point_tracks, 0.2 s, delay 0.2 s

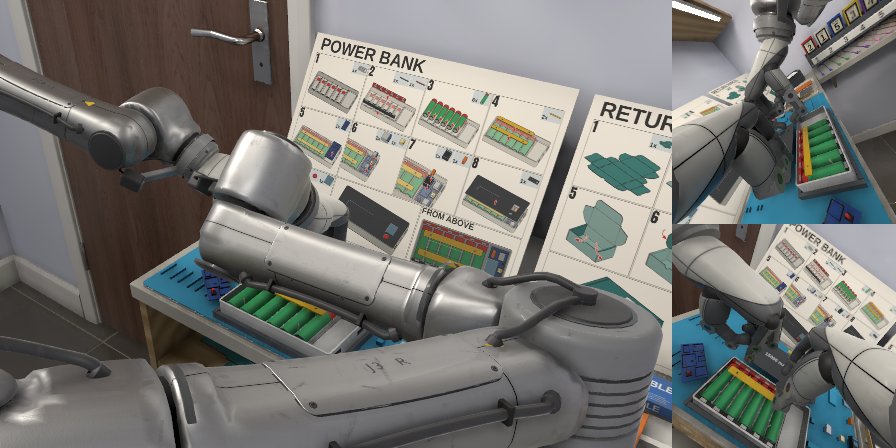R -38 58 892, -5 80 60, 51 -49 70, 1, tips 18 38 122, 19 64 124, 7 46 78, -11 43 71. L -86 42 937, 30 86 41, -88 9 46, 0, tips 22 -47 87, 19 -49 134, 6 -47 80, -11 -43 72. Base. Camera 604, 0 -85 -53
0: (307.2, 190.6, 0.820)
1: (299.9, 273.9, 0.884)
2: (309.0, 264.8, 0.899)
3: (0.018, 0.038, 0.122)
4: (0.019, 0.064, 0.124)
5: (0.007, 0.046, 0.078)
6: (-0.011, 0.043, 0.071)
10: (238.0, 173.9, 0.888)
11: (263.9, 255.3, 0.941)
12: (276.6, 254.2, 0.932)
13: (0.022, -0.047, 0.087)
14: (0.019, -0.049, 0.134)
15: (0.006, -0.047, 0.080)
16: (-0.011, -0.043, 0.072)
base: (0.000, 0.000, 0.000)

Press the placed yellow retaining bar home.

0: (362.4, 187.5, 0.812)
1: (357.5, 276.7, 0.868)
2: (358.0, 266.1, 0.886)
3: (0.017, 0.038, 0.122)
4: (0.018, 0.064, 0.124)
5: (0.007, 0.047, 0.080)
10: (237.2, 196.2, 0.873)
11: (278.3, 276.4, 0.916)
12: (290.3, 273.0, 0.905)
14: (0.019, -0.052, 0.134)
16: (-0.011, -0.043, 0.071)
base: (0.000, 0.000, 0.001)
